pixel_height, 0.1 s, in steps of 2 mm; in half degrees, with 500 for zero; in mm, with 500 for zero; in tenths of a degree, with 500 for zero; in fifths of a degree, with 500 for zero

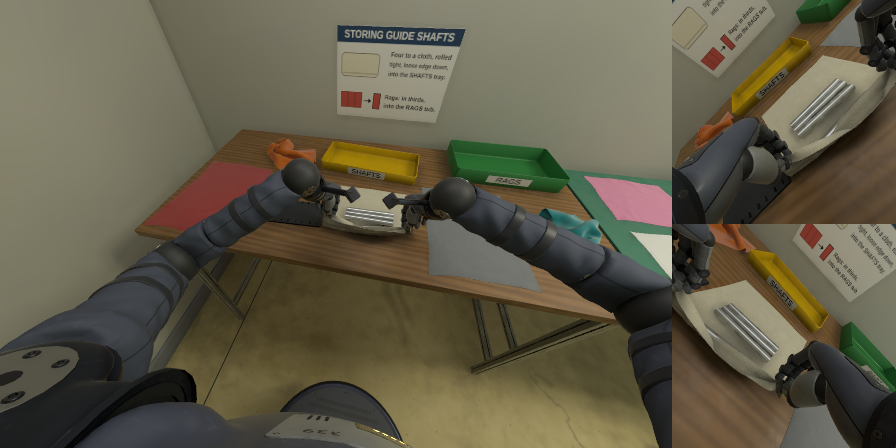R 195 459 404, 0 100 0, 4 0 100, 0, tips 16 47 122, 22 57 126, 4 54 124, -12 51 122, -27 53 109. L -15 460 450, 0 100 0, -38 0 -93, 0, tips 15 -47 122, 19 -58 126, 3 -54 124, -13 -51 122, -27 -53 110. Base. Head 12 48. Camera 1365, 0 74 67, 100 0 0

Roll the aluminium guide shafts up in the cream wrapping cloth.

R407223454494500502500t503523488i498481492m501493497r500500500l500500500 L330211455494500501500t503477488i500519492m501505498r500500500l500500500 B500500500
